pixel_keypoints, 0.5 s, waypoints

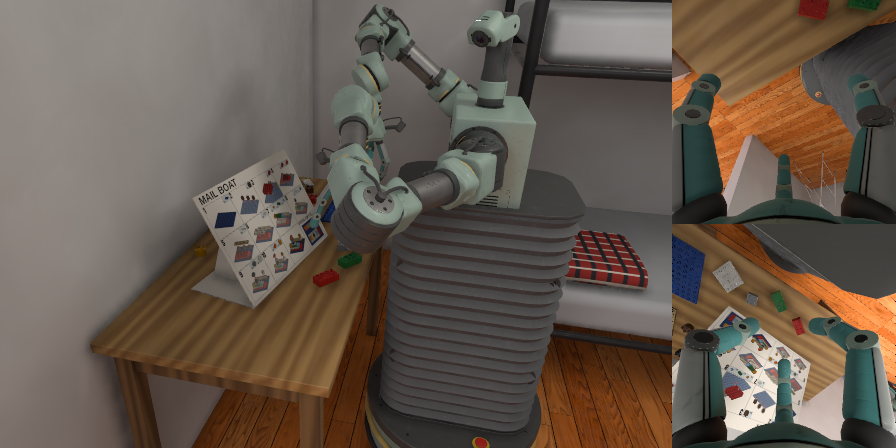R 77 -133 1251, -2 89 45, -22 43 -87, 63, tips 0 -40 147, 34 20 147, -34 20 147. L 33 -13 1054, -2 90 44, 22 -43 88, 142, tips 0 82 147, 71 -41 147, -71 -41 147. Base. Camera 714, 2 -90 -44

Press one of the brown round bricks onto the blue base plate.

R524325547524386539520396552t500509500i493496500m507496500 L516412500
